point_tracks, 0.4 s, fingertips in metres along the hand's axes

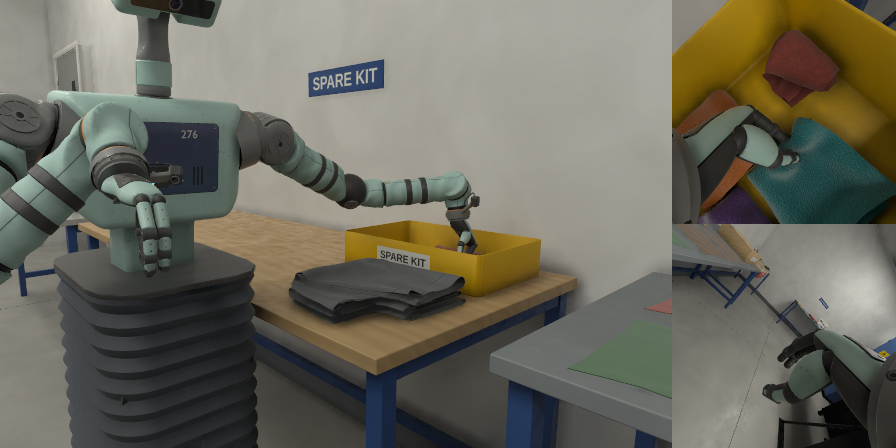R -198 44 533, 17 98 -10, 51 -18 -84, 37, tips 13 14 104, 17 64 105, 3 64 105. L 335 101 1299, -33 86 -39, -66 -51 -56, 2, tips 12 -27 106, 17 -43 106, 2 -41 106. Base. Camera 349, 0 -99 -16
0: (138.5, 156.9, 0.545)
1: (148.0, 266.0, 0.557)
2: (158.5, 260.3, 0.509)
3 thumb: (0.013, 0.014, 0.104)
4 index: (0.017, 0.064, 0.105)
5 middle: (0.003, 0.064, 0.105)
10: (471.2, 222.3, 1.346)
11: (459.0, 259.2, 1.293)
12: (463.3, 263.1, 1.305)
13 thumb: (0.012, -0.027, 0.106)
14 index: (0.017, -0.043, 0.106)
15 middle: (0.002, -0.041, 0.106)
base: (0.000, 0.000, 0.000)

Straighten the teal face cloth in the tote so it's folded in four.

0: (138.6, 157.0, 0.545)
1: (148.1, 266.1, 0.557)
2: (158.6, 260.3, 0.509)
3 thumb: (0.013, 0.015, 0.104)
10: (471.6, 221.6, 1.347)
11: (456.1, 255.5, 1.285)
12: (467.0, 265.1, 1.316)
13 thumb: (0.012, -0.015, 0.104)
14 index: (0.018, -0.065, 0.105)
15 middle: (0.003, -0.064, 0.105)
